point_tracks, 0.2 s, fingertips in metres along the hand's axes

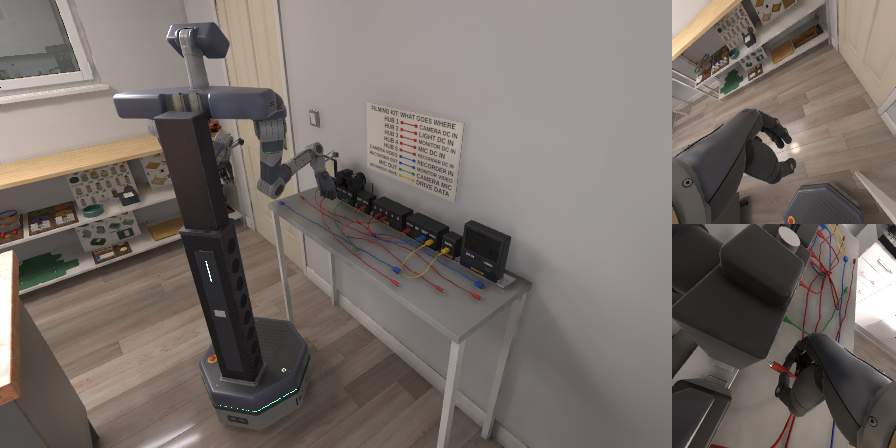R -35 -125 1828, -2 73 68, 52 59 -62, 0, tips 18 39 104, 18 58 107, 7 45 63, -10 43 56, -22 42 51. L -532 -217 1902, 25 88 40, 73 10 -68, 23, tips 15 -28 124, 23 -66 125, 6 -66 125, -10 -40 66, -21 -39 60. Base. Camera 835, -5 -87 -49
0: (328.0, 176.7, 1.746)
1: (326.7, 195.8, 1.835)
2: (328.8, 198.1, 1.822)
3 thumb: (0.018, 0.039, 0.104)
4 index: (0.018, 0.058, 0.107)
5 middle: (0.007, 0.045, 0.063)
6 ring: (-0.010, 0.043, 0.056)
7 little: (-0.022, 0.042, 0.051)
10: (219.9, 157.0, 1.853)
11: (231.2, 179.8, 1.887)
12: (226.6, 179.6, 1.916)
13 thumb: (0.015, -0.028, 0.124)
14 index: (0.023, -0.066, 0.125)
15 middle: (0.006, -0.066, 0.125)
16 ring: (-0.010, -0.040, 0.066)
17 little: (-0.021, -0.039, 0.060)
base: (0.000, 0.000, 0.000)

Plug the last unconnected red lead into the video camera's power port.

0: (331.7, 175.7, 1.757)
1: (330.3, 194.7, 1.846)
2: (332.4, 197.0, 1.833)
3 thumb: (0.023, 0.065, 0.083)
4 index: (0.025, 0.030, 0.085)
5 middle: (0.007, 0.044, 0.063)
6 ring: (-0.010, 0.044, 0.055)
7 little: (-0.021, 0.041, 0.052)
10: (219.8, 157.0, 1.853)
11: (231.2, 179.8, 1.887)
12: (226.6, 179.6, 1.916)
